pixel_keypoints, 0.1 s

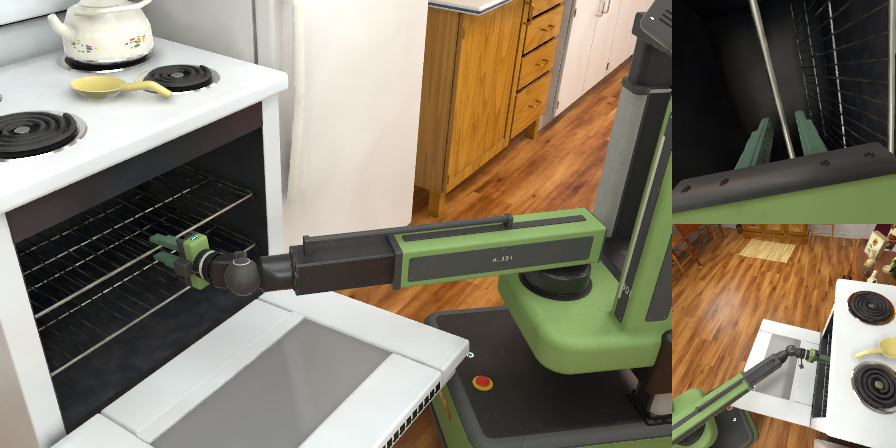R -389 52 1531, -79 -21 57, 9 89 45, 33. Camera 1451, 1 -85 -52

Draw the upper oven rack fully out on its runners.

R356550506317518507321545505
